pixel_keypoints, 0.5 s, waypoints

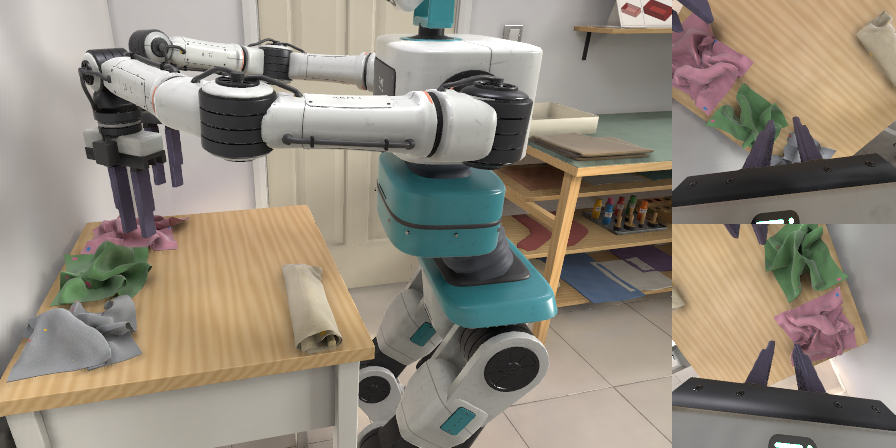R -348 -92 1018, 1 93 36, -93 -13 36, 34. L -339 5 842, 0 91 41, 89 19 -41, 34. Base. Camera 1270, 0 -91 -41

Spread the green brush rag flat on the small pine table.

R324348493338440482324432502 L290422500307529492298515508 B500500500
